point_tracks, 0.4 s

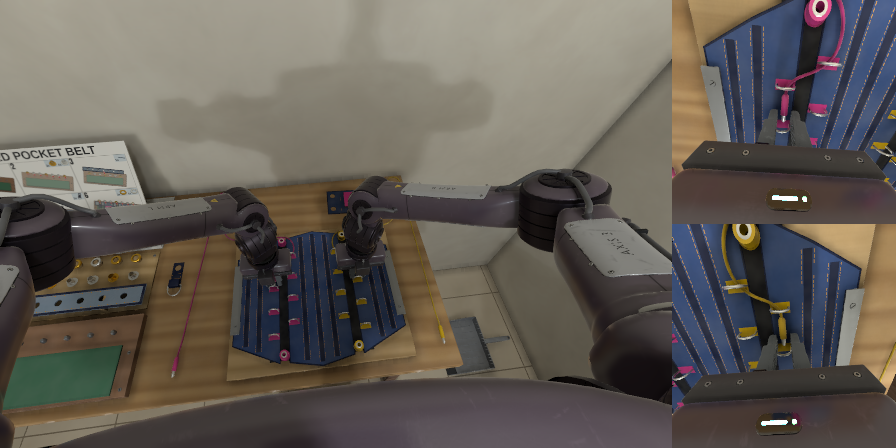R 56 127 788, 0 56 83, 99 -10 7, 18. L -160 147 774, 0 57 82, 99 -10 7, 18. Base. Camera 1591, 0 -57 -82
0: (359.5, 248.8, 0.689)
1: (349.2, 272.2, 0.787)
2: (363.6, 270.6, 0.790)
10: (263.7, 258.0, 0.676)
11: (280.2, 279.4, 0.775)
12: (265.3, 281.0, 0.773)
base: (0.000, 0.000, 0.000)

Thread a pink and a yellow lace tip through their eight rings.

0: (358.0, 242.6, 0.699)
1: (347.9, 266.5, 0.797)
2: (362.2, 264.9, 0.799)
10: (263.5, 251.6, 0.685)
11: (279.9, 273.6, 0.785)
12: (265.1, 275.2, 0.782)
